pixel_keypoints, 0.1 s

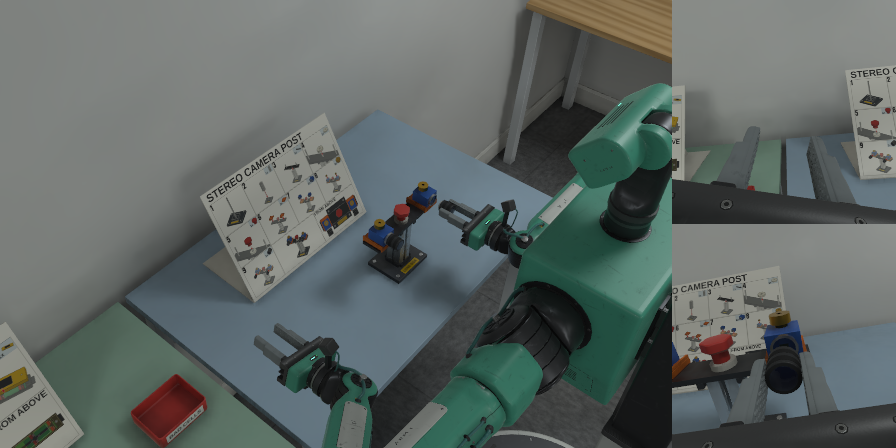R 272 -36 1813, -76 -46 46, 65 -55 53, 29. L -126 215 1434, -76 -46 46, 63 -33 70, 44. Base. Camera 1444, 0 -70 -71

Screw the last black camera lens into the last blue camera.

R649508503603479504612467501 L480718500445656500422677500 B500500500
